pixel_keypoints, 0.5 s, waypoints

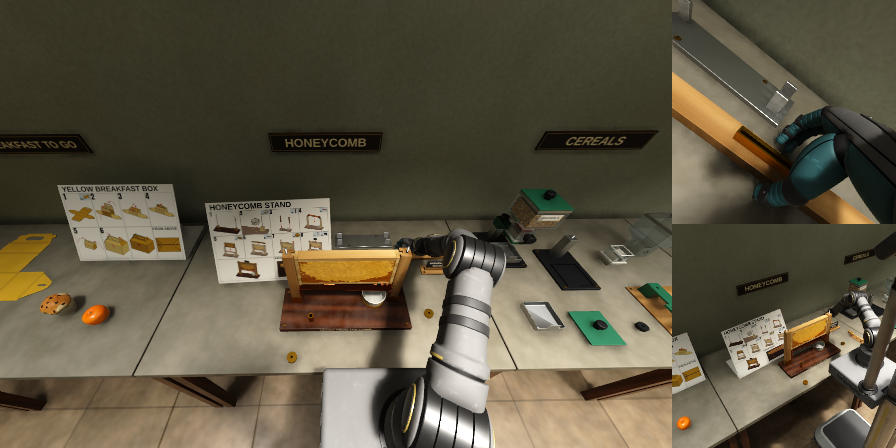R 258 124 957, -21 70 68, -5 -70 71, 48, tips 13 9 105, 20 70 105, 5 69 105. Base. Head 0 45. Camera 784, 0 -71 -71

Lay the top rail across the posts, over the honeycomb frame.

R575517506563552516561541495t502524496i499486499m500487498 B500500500 E500500
